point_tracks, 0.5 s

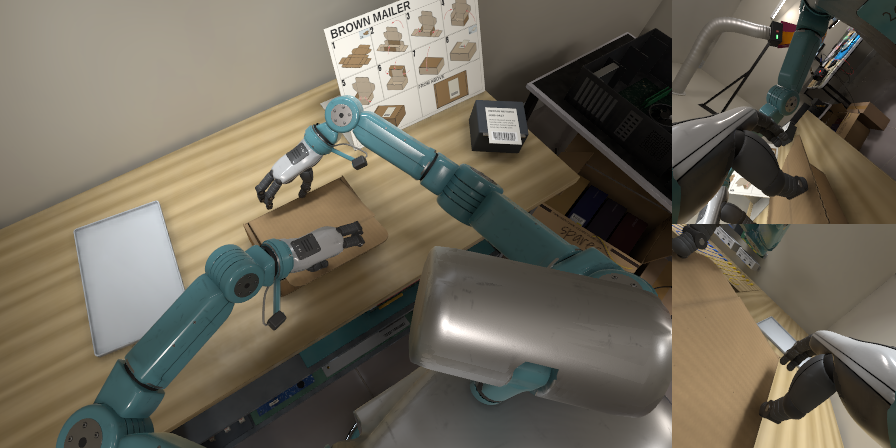R -107 -56 953, -21 58 78, -86 27 -44, 64, tips 15 7 124, 21 86 126, 4 86 126. L 7 51 815, 34 13 93, -79 57 21, 62, tips 15 -9 124, 21 -86 125, 5 -85 125. Base. Camera 913, -1 -49 -87
0: (292.5, 157.2, 0.859)
1: (302.1, 191.8, 0.971)
2: (266.6, 201.5, 0.935)
3: (0.015, 0.007, 0.124)
4: (0.021, 0.086, 0.126)
5: (0.004, 0.086, 0.126)
10: (313.7, 245.4, 0.703)
11: (321.3, 263.4, 0.823)
12: (357.0, 238.4, 0.806)
13: (0.015, -0.009, 0.124)
14: (0.021, -0.086, 0.125)
15: (0.005, -0.085, 0.125)
base: (0.000, 0.000, 0.000)

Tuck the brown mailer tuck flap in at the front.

0: (293.9, 162.5, 0.873)
1: (303.2, 196.0, 0.985)
2: (268.2, 205.8, 0.949)
10: (325.0, 277.5, 0.751)
11: (327.1, 284.4, 0.874)
12: (362.2, 262.7, 0.856)
13: (0.015, -0.008, 0.124)
14: (0.021, -0.085, 0.125)
15: (0.004, -0.085, 0.125)
